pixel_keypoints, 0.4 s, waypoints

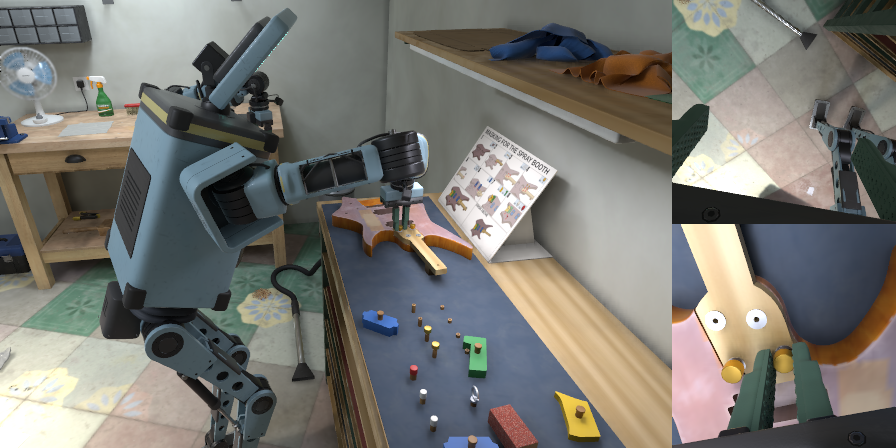R 185 4 1367, 2 89 46, -97 14 -21, 15. L -262 -293 1701, 2 88 47, 50 39 -77, 110. Base. Camera 711, -2 -89 -46

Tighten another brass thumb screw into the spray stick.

R564443500567495509557505492 L423328499 B500500500
